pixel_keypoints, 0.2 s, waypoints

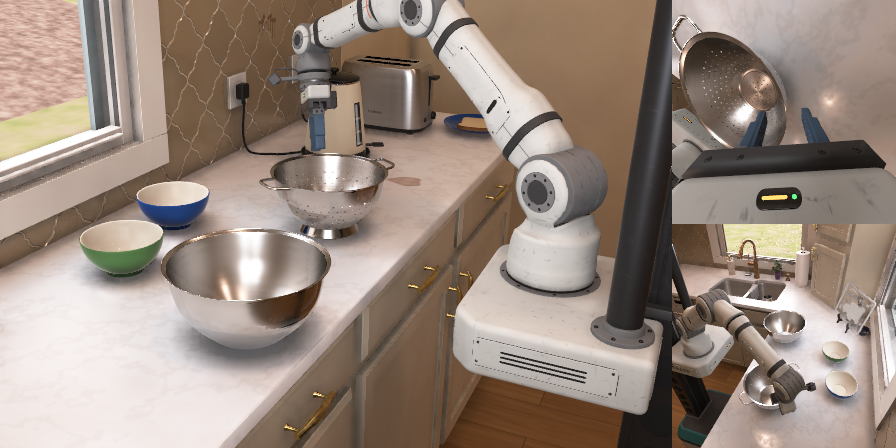R -39 -171 1751, 6 100 3, -19 -2 98, 50. Camera 654, 1 -92 -38

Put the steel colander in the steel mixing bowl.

R479317499485399499480401499
